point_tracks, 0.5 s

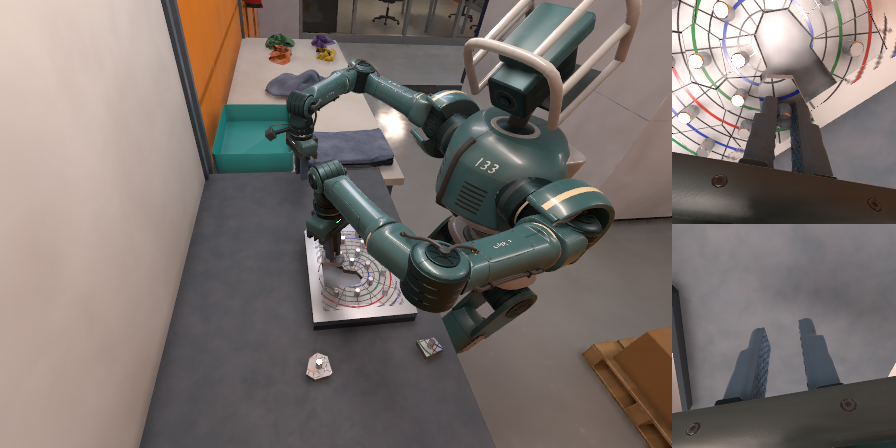R -104 -153 999, -7 74 67, -49 -60 62, 26. L -7 69 805, 5 79 61, -65 49 -58, 13. Base. Camera 693, 6 -74 -68
0: (300.3, 135.0, 0.920)
1: (303.7, 175.8, 0.985)
2: (297.1, 168.0, 1.014)
10: (329.0, 211.0, 0.731)
11: (327.5, 255.2, 0.795)
12: (336.4, 247.8, 0.814)
base: (0.000, 0.000, 0.000)

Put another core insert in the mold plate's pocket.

0: (300.3, 135.0, 0.920)
1: (303.7, 175.8, 0.985)
2: (297.2, 168.0, 1.014)
10: (328.3, 218.7, 0.748)
11: (328.4, 259.9, 0.815)
12: (333.8, 255.5, 0.827)
